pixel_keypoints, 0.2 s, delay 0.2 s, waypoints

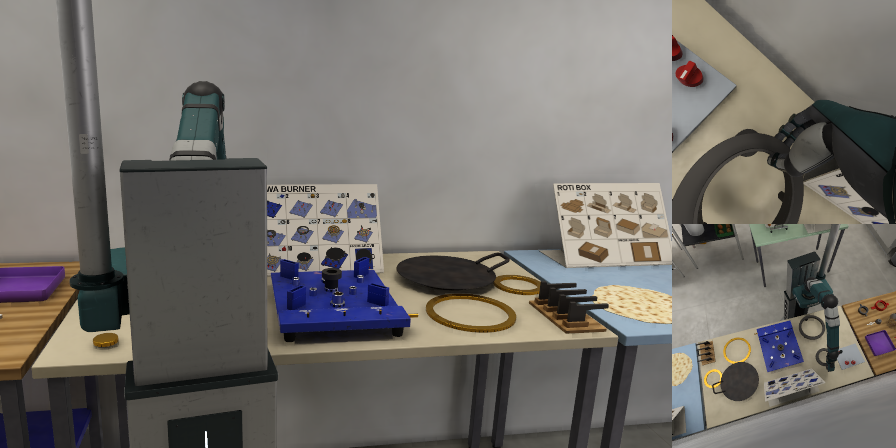R -376 84 1804, 1 99 -12, -10 12 99, 19, tips 16 30 124, 23 64 125, 5 64 125. Base. Camera 1464, 3 -97 -26

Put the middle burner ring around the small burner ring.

R379467496377523499378525491t504536483i497477490m499487495 B500500500
